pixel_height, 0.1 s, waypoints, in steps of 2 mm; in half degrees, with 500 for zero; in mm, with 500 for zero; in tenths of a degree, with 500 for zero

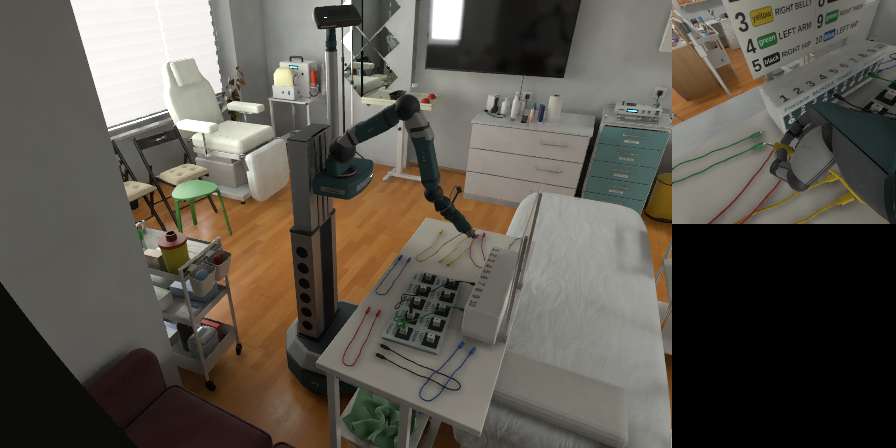R 541 926 1538, 65 69 32, 19 26 -95, 1, tips 18 35 106, 18 57 108, 7 45 63. Base. Camera 1915, -1 49 87, 100 3 0

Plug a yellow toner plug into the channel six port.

R472237495504511501499t502512494i503488492m500500500 B500500500
